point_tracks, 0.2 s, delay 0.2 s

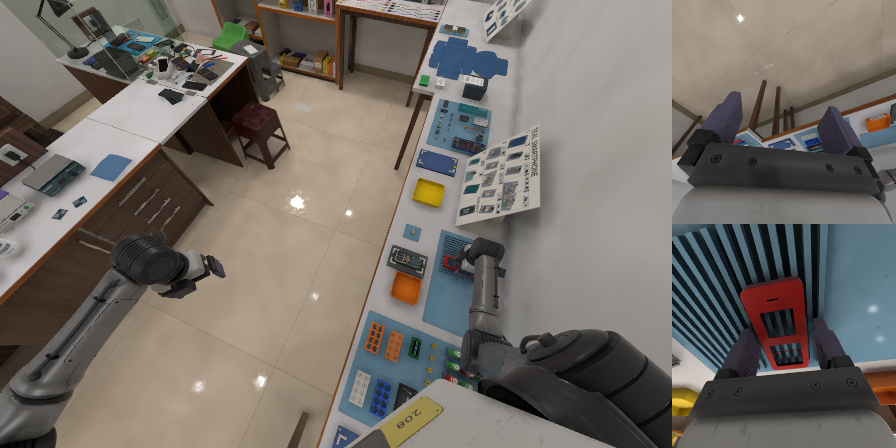R 493 164 887, 0 45 89, -38 83 -41, 66. L -341 140 558, 0 45 89, 88 -43 21, 94. Base. Camera 889, 0 -45 -89
0: (476.5, 254.7, 0.780)
1: (460.9, 254.7, 0.905)
2: (457.8, 274.4, 0.870)
10: (165.7, 265.7, 0.451)
11: (220.9, 268.3, 0.570)
12: (174.7, 290.4, 0.546)
base: (0.000, 0.000, 0.000)

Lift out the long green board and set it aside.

0: (470.2, 250.7, 0.756)
1: (454.9, 252.1, 0.879)
2: (451.7, 270.4, 0.847)
